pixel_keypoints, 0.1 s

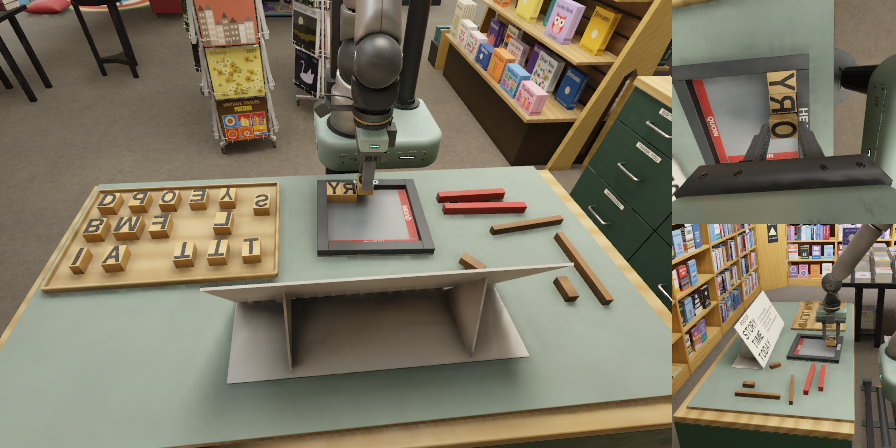R 59 -93 715, -2 71 70, -4 -70 71, 39. Camera 498, 2 -72 -70

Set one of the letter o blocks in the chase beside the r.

R533358515529449518527426509
